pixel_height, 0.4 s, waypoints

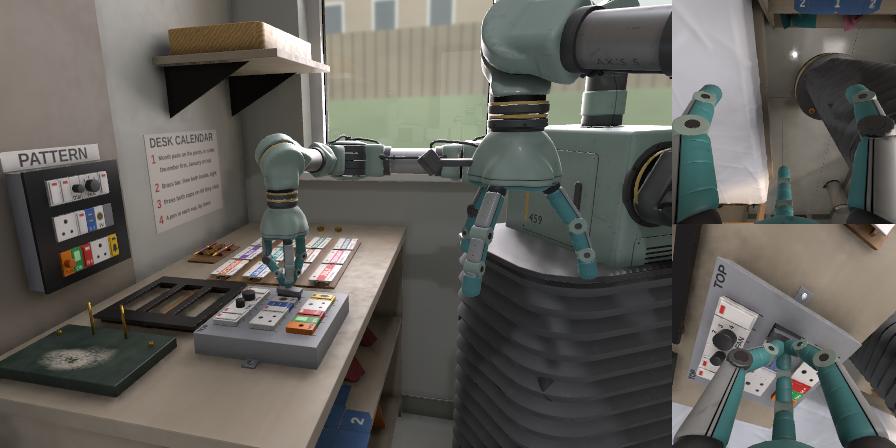R -105 315 812, 0 100 0, 97 0 -26, 0, tips 0 -8 147, 7 3 148, -6 3 148. L 192 170 471, 0 100 0, -26 0 97, 142, tips 0 82 147, 71 -41 147, -71 -41 147. Base. Camera 398, -1 24 97, 100 3 0

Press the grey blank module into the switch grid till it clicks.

R287289059500500500501t500512493i485491490m514491489 L506261228500500500500 B500500500
